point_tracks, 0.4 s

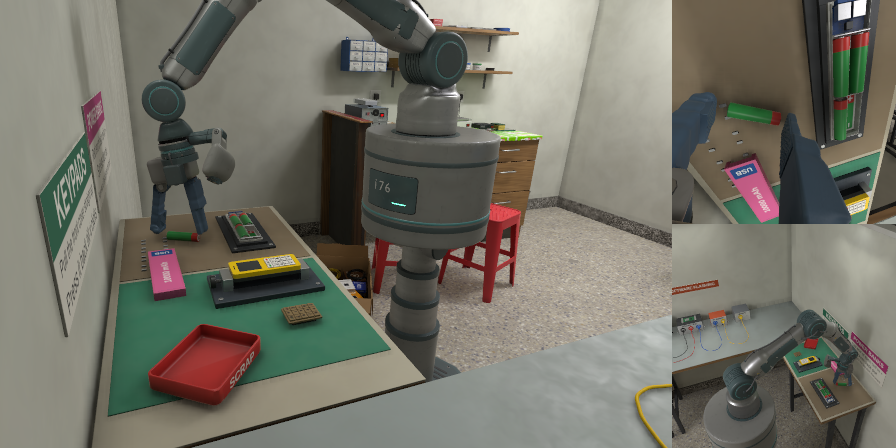R -277 6 894, 16 93 32, 98 -12 -16, 77. Base. Camera 351, 3 -94 -34
0: (181.7, 168.0, 0.856)
1: (175.7, 228.7, 0.901)
2: (220.3, 223.1, 0.886)
base: (0.000, 0.000, 0.000)

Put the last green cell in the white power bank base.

0: (181.2, 171.4, 0.858)
1: (175.2, 231.7, 0.904)
2: (219.7, 226.2, 0.889)
